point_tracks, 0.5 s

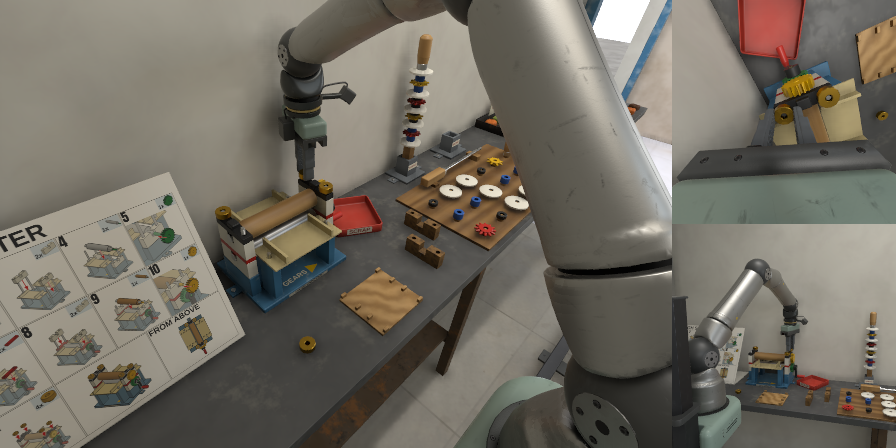R -62 -110 769, -2 78 62, 43 57 -70, 25. Base. Camera 569, 2 -78 -62
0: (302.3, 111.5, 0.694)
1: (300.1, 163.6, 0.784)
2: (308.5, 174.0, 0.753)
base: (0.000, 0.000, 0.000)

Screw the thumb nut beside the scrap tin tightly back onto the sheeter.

0: (302.2, 111.8, 0.695)
1: (300.2, 162.5, 0.790)
2: (308.3, 175.8, 0.749)
